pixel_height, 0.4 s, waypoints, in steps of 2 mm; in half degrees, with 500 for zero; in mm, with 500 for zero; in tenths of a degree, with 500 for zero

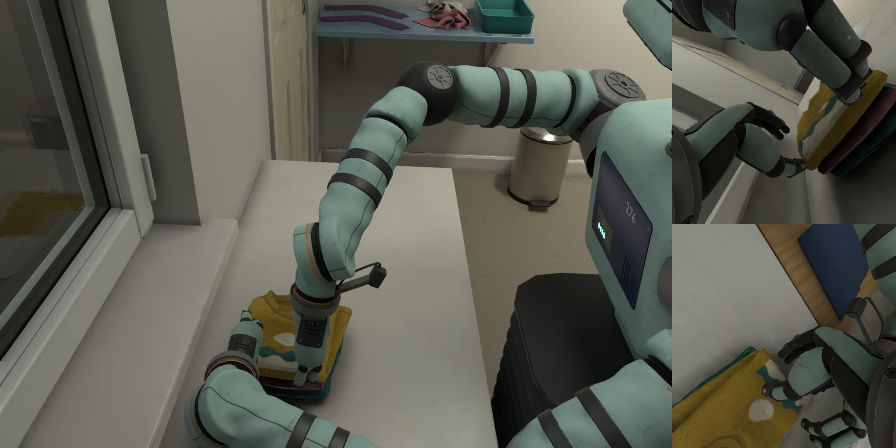R -32 636 569, -12 84 53, -16 52 -84, 42, tips 12 12 105, 18 66 106, 3 66 105. L -128 638 580, -22 82 53, -15 51 -85, 42, tips 12 -12 104, 18 -67 105, 3 -67 105. Base. Camera 1542, 1 58 82, 100 -1 0

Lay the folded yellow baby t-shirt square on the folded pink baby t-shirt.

R310321466468504503499t500500500i500500500m500500500 L245330463480502499501t500500500i500500500m500500500 B500500500
